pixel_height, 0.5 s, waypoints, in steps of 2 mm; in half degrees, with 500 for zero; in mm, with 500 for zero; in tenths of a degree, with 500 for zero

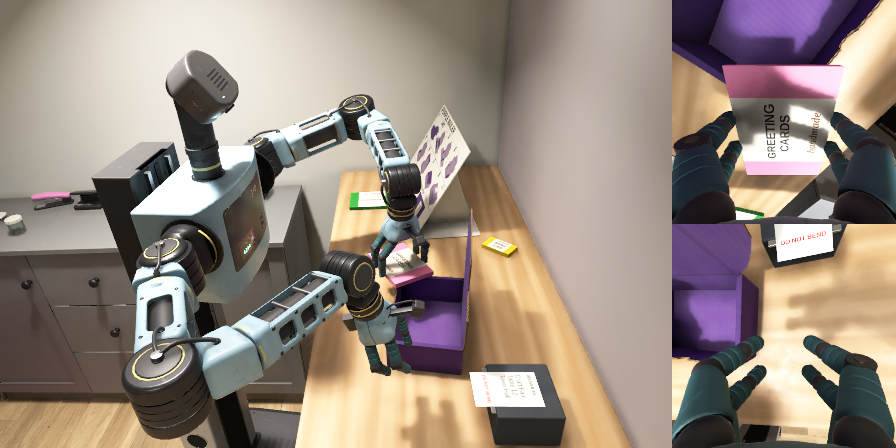R 49 667 654, 33 94 10, -17 17 -97, 40, tips 19 -28 131, 19 28 131, -19 28 131, -19 -28 131. L 88 680 966, -4 99 9, -92 0 -38, 94, tips 18 54 131, 19 -56 132, -19 -56 132, -19 54 132. Base. Camera 1643, -5 51 86, 100 9 0

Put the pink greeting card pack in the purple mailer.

R396354488500500500501t500500500i500501499m500501500r500500500 L422291483499570499485t500485501i500523502m500524502r500480502
